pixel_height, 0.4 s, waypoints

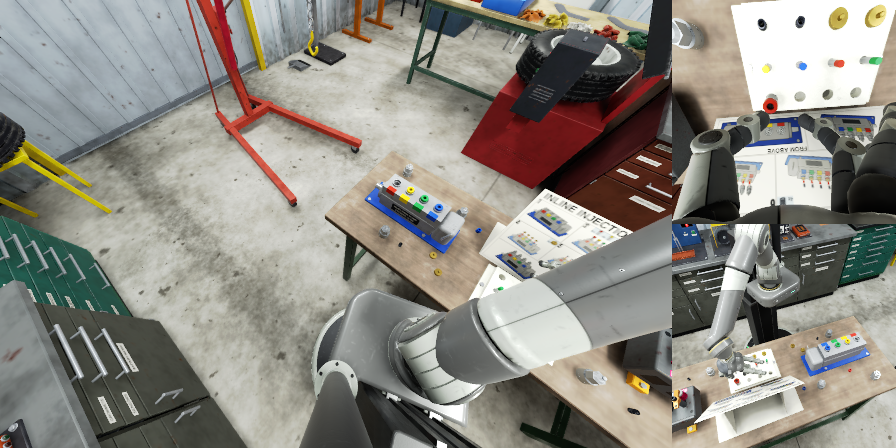R 714 694 122, -3 100 2, -67 -4 74, 38, tips 0 -32 176, 30 125 157, 0 30 178, -30 125 156. Base. Camera 819, 0 87 49, 100 0 0

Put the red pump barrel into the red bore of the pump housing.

R577308103500493499499t500500500i500500500m500500500r500501500 B500500500
